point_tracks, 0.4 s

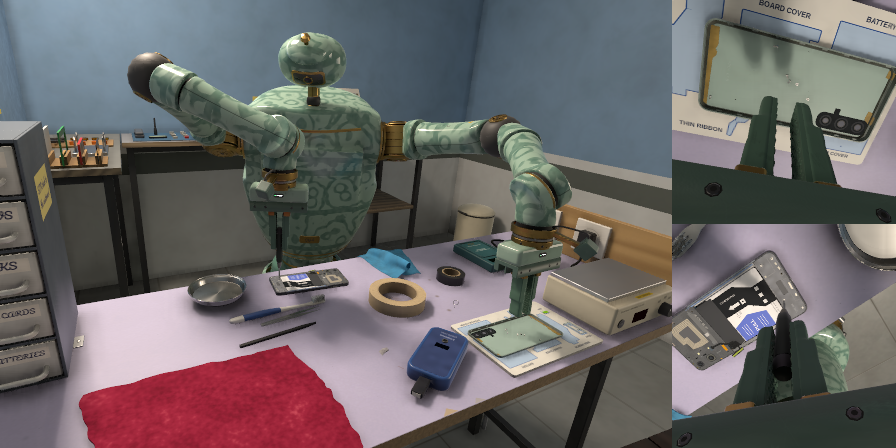R -116 38 831, -5 94 34, -100 -3 -6, 11. L 326 147 718, -3 96 27, -88 10 -46, 12. Base. Camera 419, 5 -94 -34
0: (278.8, 184.6, 0.791)
1: (286.1, 241.8, 0.832)
2: (270.8, 241.3, 0.830)
10: (530.1, 241.8, 0.685)
11: (513.4, 308.1, 0.710)
12: (525.6, 304.4, 0.725)
base: (0.000, 0.000, 0.000)

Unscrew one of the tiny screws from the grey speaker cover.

0: (279.4, 185.4, 0.792)
1: (282.7, 241.3, 0.838)
2: (274.6, 243.4, 0.825)
10: (530.1, 242.0, 0.685)
11: (513.4, 308.3, 0.710)
12: (525.6, 304.7, 0.725)
